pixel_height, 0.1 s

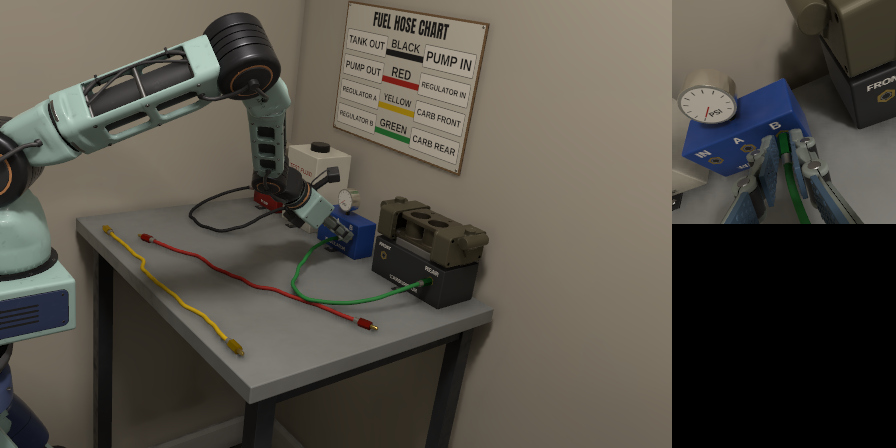R 76 513 1369, 56 58 59, 61 19 -77, 15. Base. Camera 580, 4 34 94, 99 -12 0

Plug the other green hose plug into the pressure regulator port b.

R345229070510500505485 B500500500
